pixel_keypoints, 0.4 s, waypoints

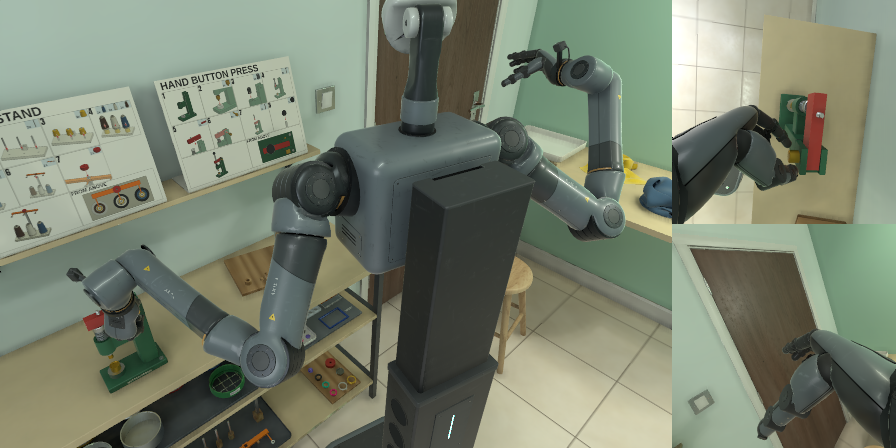R 476 -419 1203, -76 9 64, 39 -72 57, 96, tips 17 -13 122, 29 106 123, 6 107 125, -18 107 121. L -476 208 1032, -2 -3 100, 21 -98 -3, 14, tips 17 -25 124, 25 -67 125, 6 -43 75, -13 -40 66. Base. Camera 946, -1 -84 -54

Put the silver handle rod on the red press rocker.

R719249499 L267652471294622474292639474t500500500i500500500m500499499r500500499
